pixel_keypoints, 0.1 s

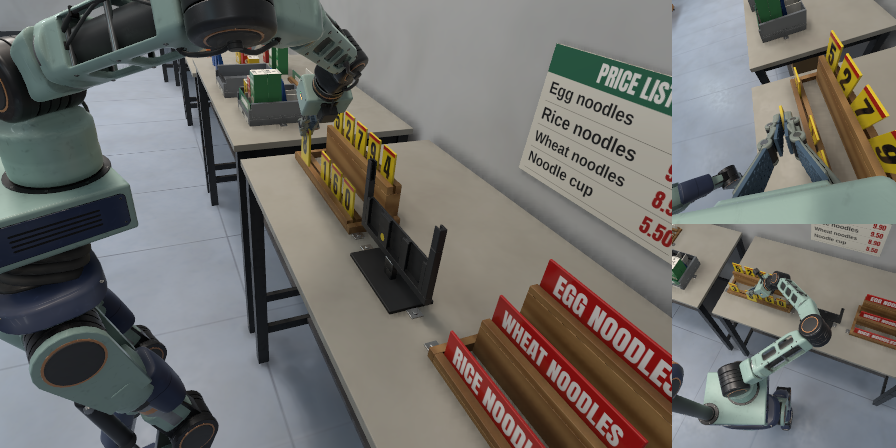R -67 -222 1036, -28 24 93, 93 -15 32, 4. Base. Camera 1377, 5 -84 -54

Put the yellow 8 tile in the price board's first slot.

R492324448473364454481363452 B500500500
